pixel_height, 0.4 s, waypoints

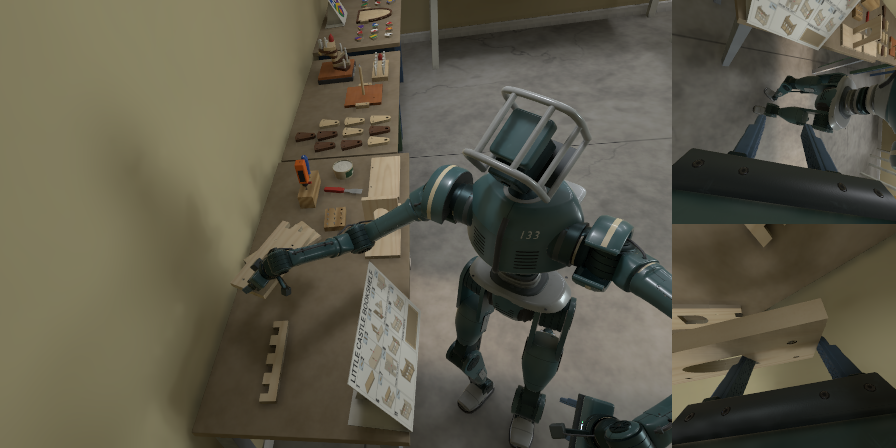R -461 1112 969, -61 71 35, -50 0 -87, 84. L 307 1038 429, -19 79 59, 38 -50 78, 50. Base. Camera 1386, -12 68 72, 99 17 0

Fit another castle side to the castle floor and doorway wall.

R254278275501500500490 L564415349500499500500 B475516360
